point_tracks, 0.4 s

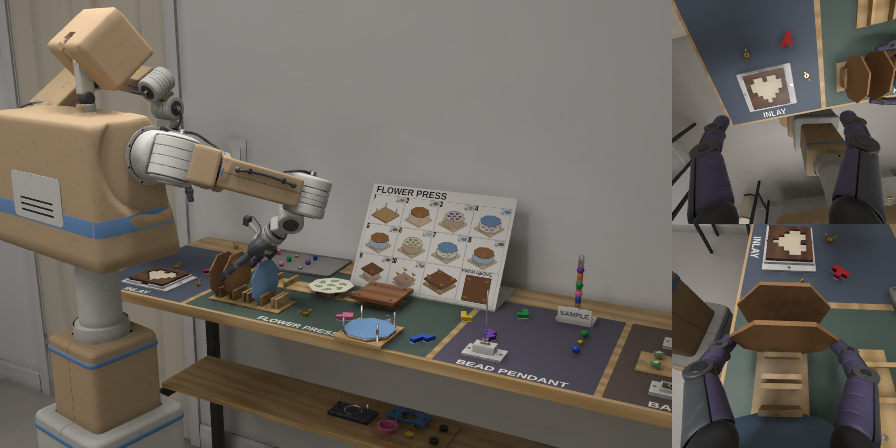R -256 122 1922, -61 60 52, 49 -22 84, 112, tips 0 -64 147, 0 64 148. L -451 -85 2010, 0 97 26, 78 16 -61, 126, tips 0 75 146, 0 -74 147. Base. Camera 692, -1 -97 -26
0: (263.8, 242.6, 1.860)
1: (222.9, 276.1, 1.867)
2: (253.0, 262.4, 1.978)
3: (0.000, -0.064, 0.147)
4: (0.000, 0.064, 0.148)
10: (169.2, 149.2, 1.979)
11: (189.1, 195.9, 1.965)
12: (155.3, 188.9, 2.054)
13: (0.000, 0.075, 0.146)
14: (0.000, -0.074, 0.147)
base: (0.000, 0.000, 0.000)

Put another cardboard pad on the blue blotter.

0: (263.1, 215.8, 1.842)
1: (223.5, 249.1, 1.855)
2: (250.6, 238.1, 1.953)
3: (0.000, -0.057, 0.148)
4: (0.000, 0.053, 0.149)
10: (169.1, 149.2, 1.979)
11: (189.1, 195.9, 1.965)
12: (155.3, 188.9, 2.054)
